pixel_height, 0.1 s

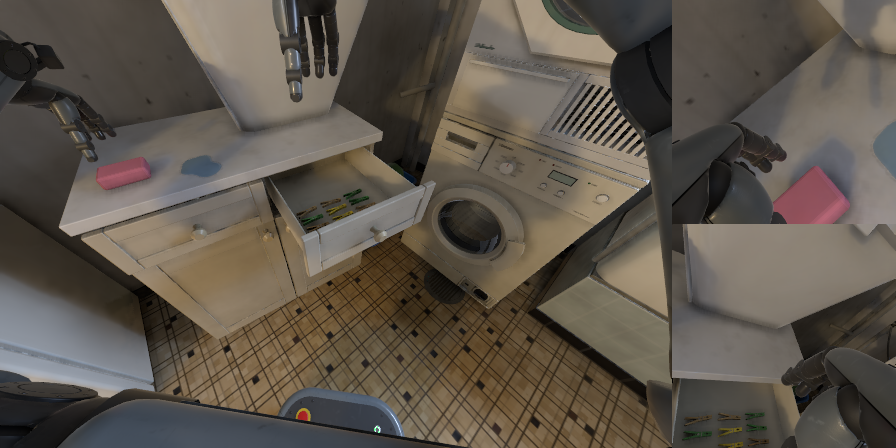R -46 100 393, 0 100 0, 12 0 99, 96, tips 17 -13 122, 29 106 124, 6 107 125, -18 107 121. L -505 233 448, 6 100 -1, 43 -4 -90, 96, tips 17 13 122, 29 -106 123, 6 -107 125, -18 -107 121. Camera 519, 0 74 68, 100 0 0

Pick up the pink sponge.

R304077419 L106146265500490505500
